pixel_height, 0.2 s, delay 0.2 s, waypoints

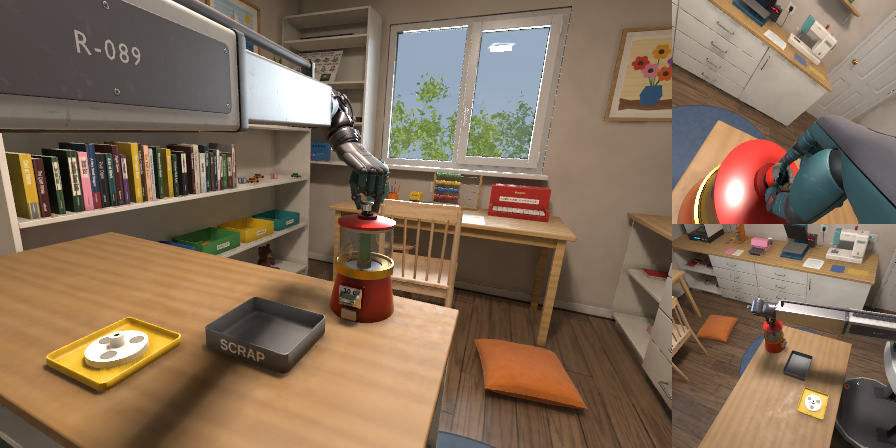R 74 135 743, 0 100 0, 76 0 -64, 9, tips 15 28 122, 15 70 123, 6 35 83, -8 30 75, -17 32 66. Base. Camera 380, 1 24 97, 100 -4 0

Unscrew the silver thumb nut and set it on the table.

R366204244500450500491t501516495i502484497m500498496r500499496l501500497 B500499500
